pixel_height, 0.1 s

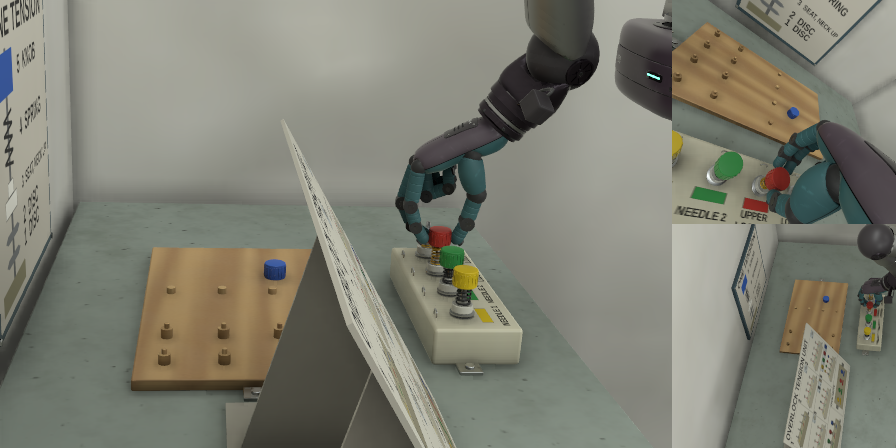R 135 344 1068, 0 100 2, -99 0 13, 23, tips 15 26 124, 23 65 125, 7 64 125, -10 43 56, -22 42 51. Base. Camera 423, 2 30 95, 100 -5 0

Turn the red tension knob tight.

R439232078498432500503t500498500i500502500m500502500r500500500l501499501 B500500500
